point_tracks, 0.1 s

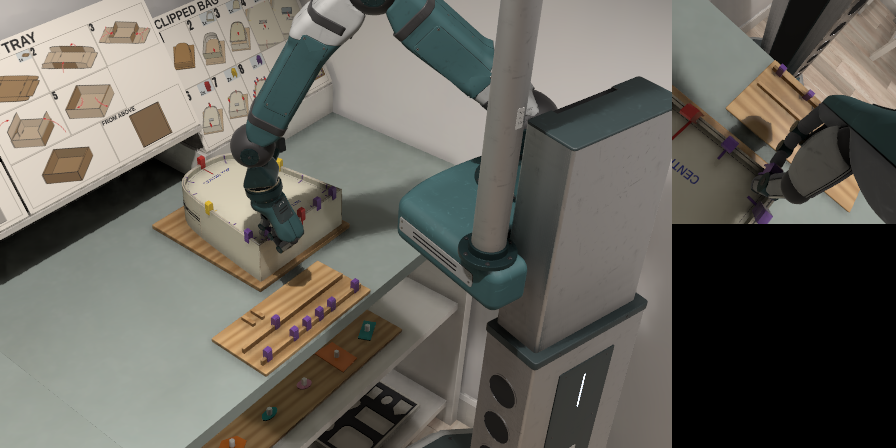R -117 36 1735, -32 47 82, 71 70 -12, 7, tips 21 18 125, 20 40 113, 5 41 64. Base. Camera 1979, 1 -80 -60
0: (290.4, 211.3, 1.636)
1: (267.2, 237.0, 1.737)
2: (277.4, 247.3, 1.733)
3: (0.021, 0.018, 0.125)
4: (0.020, 0.040, 0.113)
5: (0.005, 0.041, 0.064)
base: (0.000, 0.000, 0.000)

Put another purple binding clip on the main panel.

0: (289.9, 212.9, 1.639)
1: (267.5, 239.1, 1.740)
2: (276.2, 247.9, 1.737)
3: (0.022, 0.021, 0.125)
4: (0.020, 0.038, 0.112)
5: (0.005, 0.040, 0.063)
